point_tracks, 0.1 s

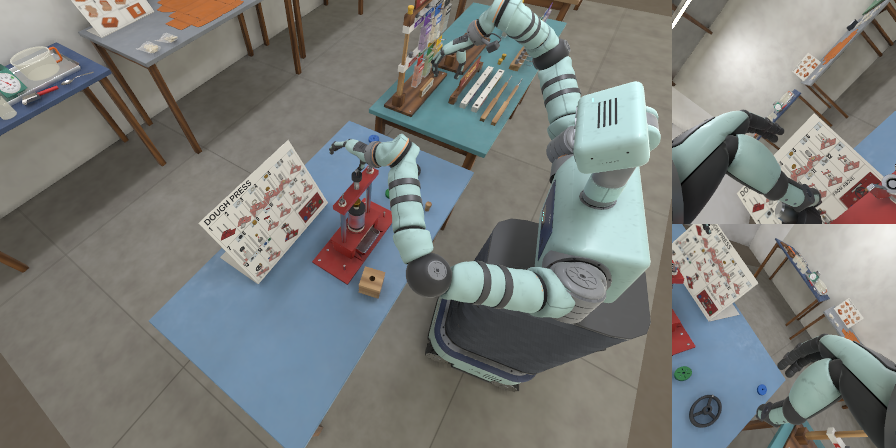R 334 -452 951, 5 56 83, -94 -26 23, 46, tips 12 10 105, 18 68 105, 3 69 105. L 33 -181 903, -29 31 90, 76 65 2, 77, tips 16 1 105, 18 -89 104, 3 -89 105. Base. Camera 1019, -5 -55 -83
0: (456.4, 30.8, 0.851)
1: (456.8, 74.7, 0.943)
2: (434.6, 71.4, 0.958)
3: (0.012, 0.010, 0.105)
4: (0.018, 0.068, 0.105)
5: (0.003, 0.069, 0.105)
10: (361.8, 136.4, 0.794)
11: (359.4, 171.0, 0.904)
12: (333.5, 148.9, 0.902)
13: (0.016, 0.001, 0.105)
14: (0.018, -0.089, 0.104)
15: (0.003, -0.089, 0.105)
base: (0.000, 0.000, 0.000)

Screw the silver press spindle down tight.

0: (456.6, 30.9, 0.849)
1: (457.0, 74.9, 0.941)
2: (434.7, 71.5, 0.956)
5: (0.003, 0.068, 0.106)
10: (363.0, 142.4, 0.785)
11: (360.9, 177.0, 0.894)
12: (333.9, 154.0, 0.893)
13: (0.016, 0.009, 0.103)
14: (0.018, -0.089, 0.105)
15: (0.004, -0.089, 0.105)
